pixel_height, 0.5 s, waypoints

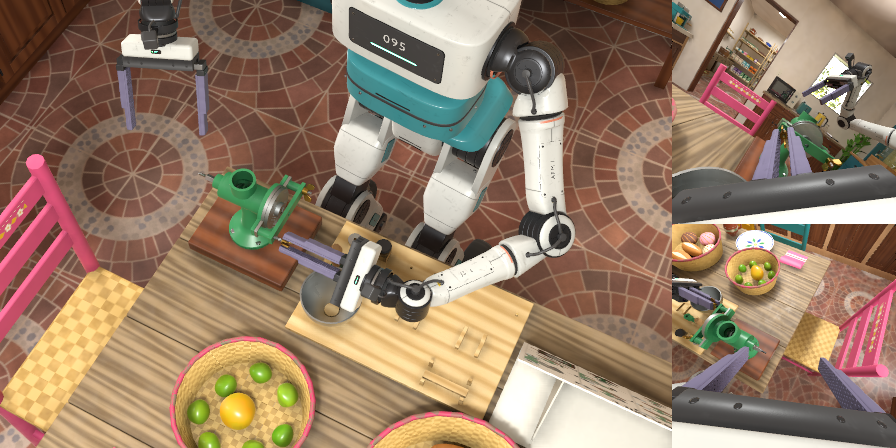R -327 1385 992, -2 87 -50, -99 5 13, 128. L -100 1500 800, -89 0 46, 33 -70 64, 14. Base. Camera 1664, -1 87 49, 100 1 0

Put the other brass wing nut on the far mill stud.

R166124279 L287243164500500500486
